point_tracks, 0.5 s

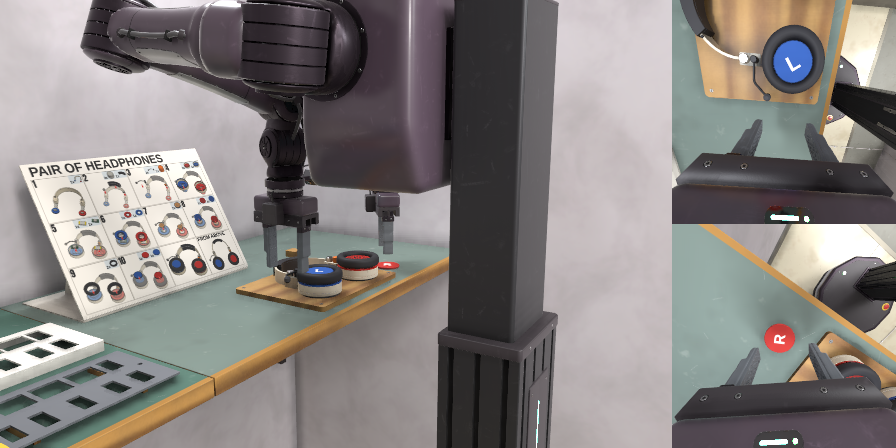R 111 46 1412, 1 98 19, 6 19 -98, 70. L -87 69 1130, 2 98 20, 82 10 -57, 61. Base. Camera 375, -1 -98 -20
0: (384.6, 190.3, 1.389)
1: (382.0, 239.3, 1.456)
2: (387.3, 248.2, 1.368)
10: (284.2, 195.4, 1.106)
11: (304.2, 265.0, 1.107)
12: (269.2, 258.8, 1.153)
base: (0.000, 0.000, 0.000)

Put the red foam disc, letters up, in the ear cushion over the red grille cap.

0: (386.6, 197.8, 1.397)
1: (383.9, 246.2, 1.464)
2: (389.3, 255.5, 1.377)
10: (271.8, 198.1, 1.083)
11: (292.1, 269.3, 1.083)
12: (256.8, 262.7, 1.129)
